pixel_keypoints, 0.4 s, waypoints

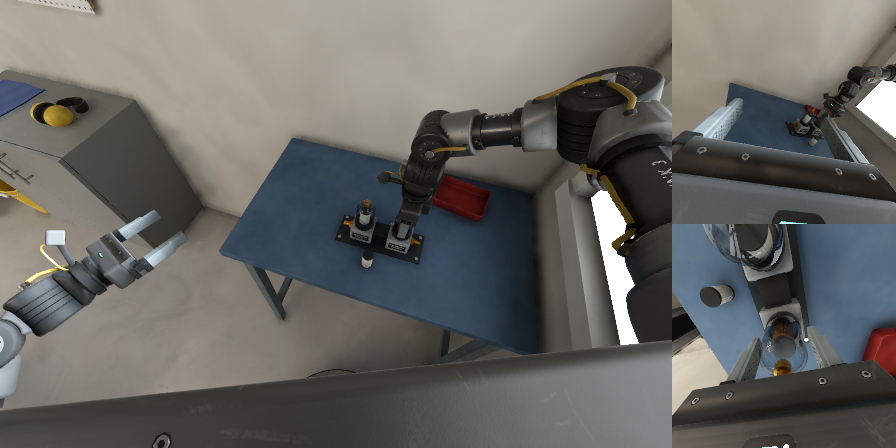R 188 -2 776, 0 56 83, 33 -78 53, 63. L -340 7 564, 63 -60 49, 76 36 -54, 110. Camera 755, 0 -56 -83

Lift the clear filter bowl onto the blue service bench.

R577456500553503520581492480 L268565500
